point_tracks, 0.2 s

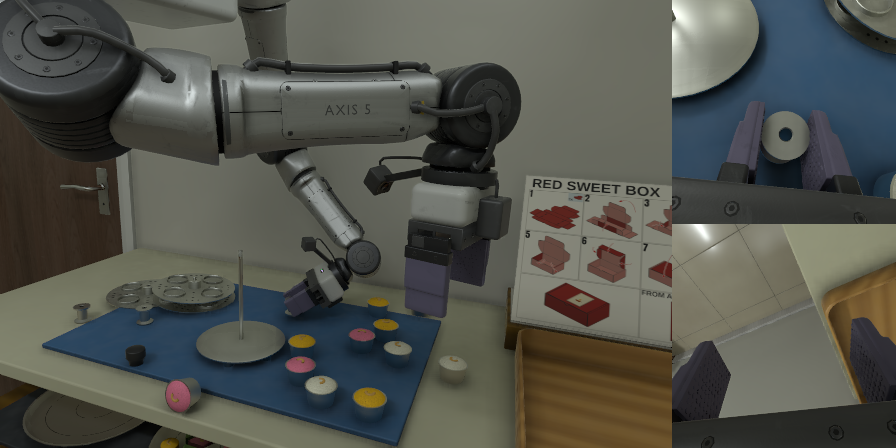R 113 61 463, -4 97 23, 58 -16 80, 94. L -89 164 961, -86 52 -1, -16 -23 96, 31. Base. Camera 426, 4 -97 -23
0: (458.8, 163.6, 0.436)
1: (422.8, 300.3, 0.418)
2: (467.5, 269.6, 0.508)
10: (341.4, 271.8, 0.963)
11: (291.4, 296.9, 0.986)
12: (293.0, 306.5, 0.937)
base: (0.000, 0.000, 0.000)

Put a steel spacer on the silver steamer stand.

0: (458.8, 163.6, 0.436)
1: (422.8, 300.3, 0.418)
2: (467.5, 269.5, 0.508)
10: (340.0, 255.7, 0.954)
11: (289.2, 282.5, 0.971)
12: (291.7, 290.8, 0.926)
